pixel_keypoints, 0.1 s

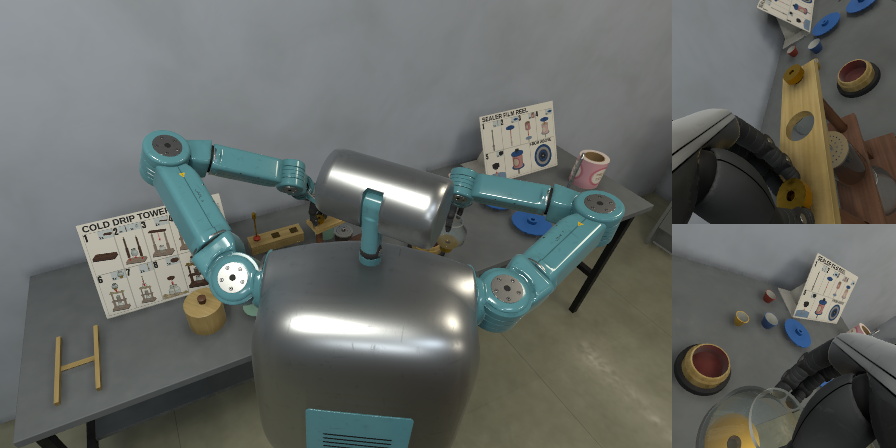R 331 -11 1217, -2 75 66, 47 -58 67, 51, tips 15 12 124, 21 77 126, 5 78 125. L -47 -17 1204, -3 76 65, -49 56 -67, 22, tips 16 -27 124, 22 -65 126, 5 -64 125. Base. Camera 1104, 2 -76 -65

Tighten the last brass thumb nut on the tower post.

R623442499612502504617485495t500514498i499491499m500495499 L481437500478493506485486494t501483495i499513496m500504498 B500500500
